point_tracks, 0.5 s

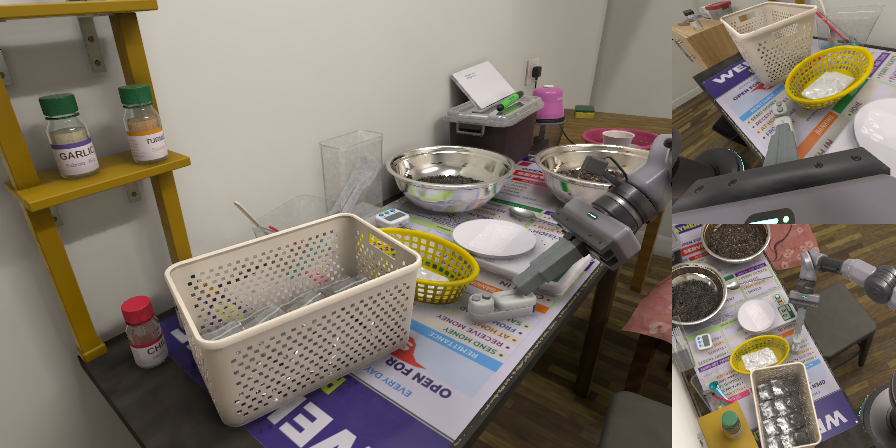R 277 87 661, -74 65 18, -16 -43 89, 0. Camera 433, -6 -90 -44
0: (592.9, 230.0, 0.639)
1: (527.4, 286.5, 0.652)
2: (520.1, 279.0, 0.669)

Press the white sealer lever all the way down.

0: (592.7, 223.5, 0.635)
1: (536.0, 289.6, 0.630)
2: (513.9, 267.6, 0.684)
